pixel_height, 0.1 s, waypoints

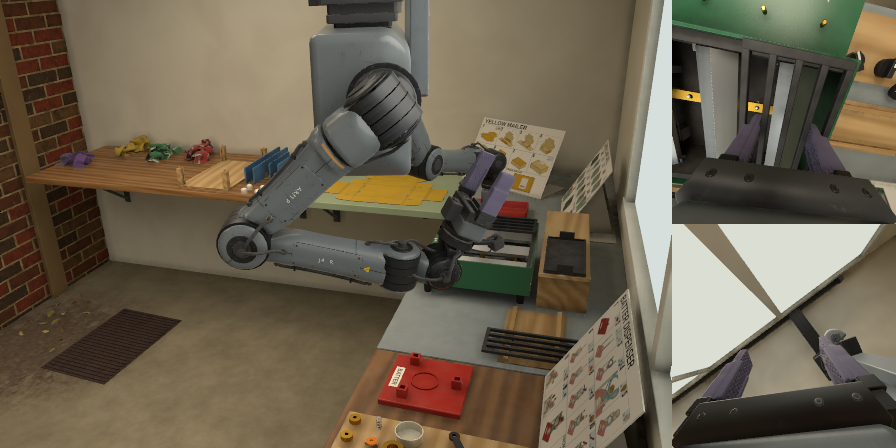R 262 334 1040, 45 -89 -2, -9 -7 99, 94. L 469 790 1896, 0 100 0, 35 0 94, 60. Base. Camera 932, -2 38 93, 100 5 0

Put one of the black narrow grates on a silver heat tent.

R494168598500499501500 L489220143500500500487 B500500500
